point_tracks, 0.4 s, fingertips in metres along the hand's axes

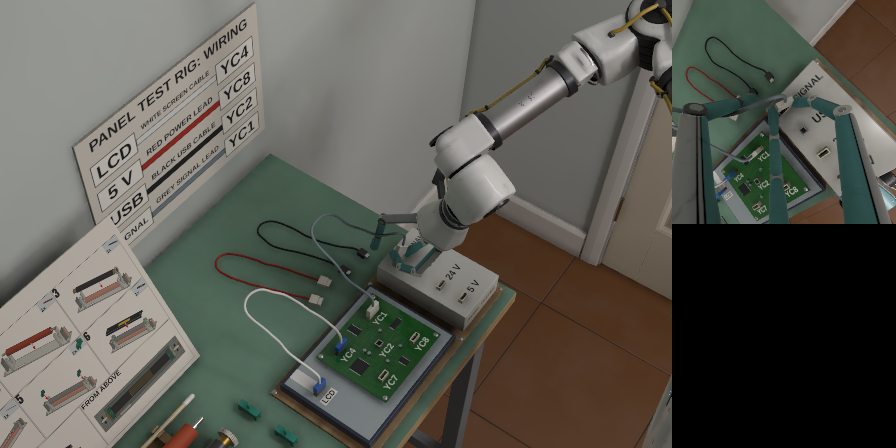R 112 65 1718, -36 40 84, 84 53 11, 50, tips 0 -51 199, 24 3 201, 2 -19 188. Base. Camera 1437, 0 -63 -78
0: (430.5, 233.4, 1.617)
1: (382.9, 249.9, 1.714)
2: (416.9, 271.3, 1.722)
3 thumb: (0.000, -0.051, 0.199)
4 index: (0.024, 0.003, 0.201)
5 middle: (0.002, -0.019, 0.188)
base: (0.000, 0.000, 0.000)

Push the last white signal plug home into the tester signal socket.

0: (430.9, 234.5, 1.626)
1: (389.4, 254.8, 1.725)
2: (413.0, 269.7, 1.729)
3 thumb: (0.000, -0.052, 0.200)
4 index: (0.001, 0.000, 0.195)
5 middle: (-0.004, 0.012, 0.199)
